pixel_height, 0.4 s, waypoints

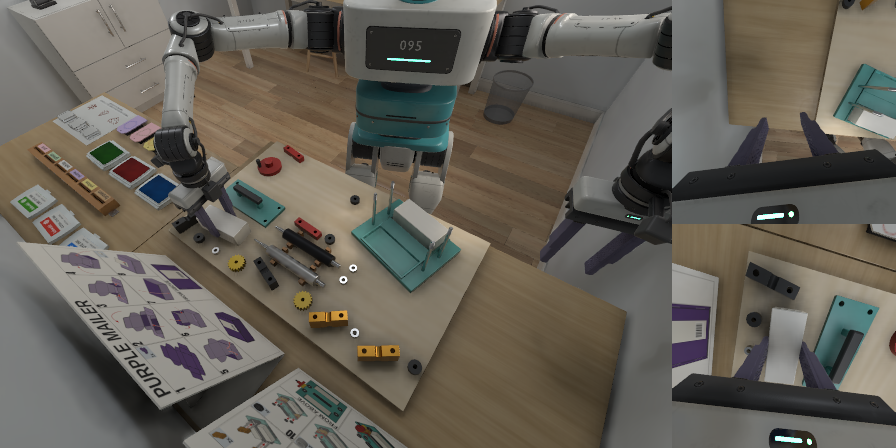R -329 632 474, 0 100 0, 50 0 87, 53. L 382 493 267, 0 100 0, -93 0 37, 60. Base. Camera 681, -4 81 59, 100 5 0

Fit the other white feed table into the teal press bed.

R229213097501501501490 L568259188501499500500 B500500500
